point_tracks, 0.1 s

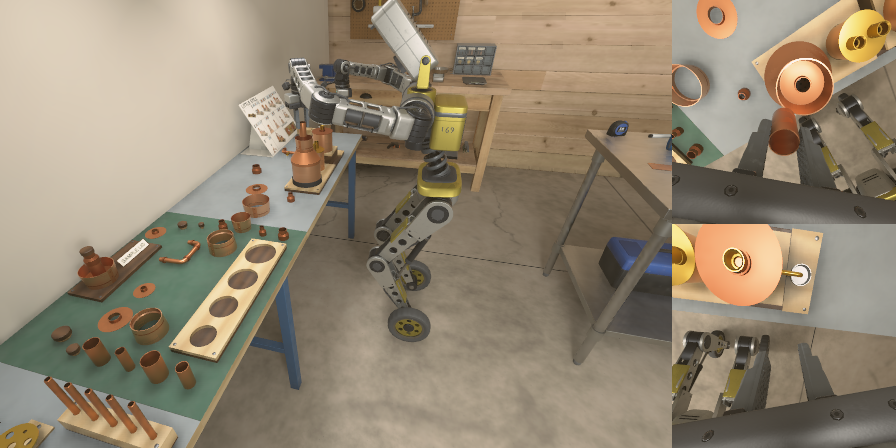R 30 -535 1632, 2 82 57, -10 -57 82, 31. L -133 -392 1330, 2 82 57, 86 -30 41, 28. Base. Camera 720, -2 -82 -57
0: (341.1, 86.6, 1.563)
1: (341.8, 114.2, 1.611)
2: (340.6, 111.1, 1.652)
10: (299.0, 92.0, 1.262)
11: (306.9, 122.6, 1.340)
12: (295.9, 124.8, 1.320)
base: (0.000, 0.000, 0.000)

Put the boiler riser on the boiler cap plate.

0: (341.0, 86.6, 1.563)
1: (341.7, 114.3, 1.611)
2: (340.6, 111.1, 1.652)
10: (299.2, 91.2, 1.277)
11: (305.2, 121.8, 1.353)
12: (297.7, 123.3, 1.339)
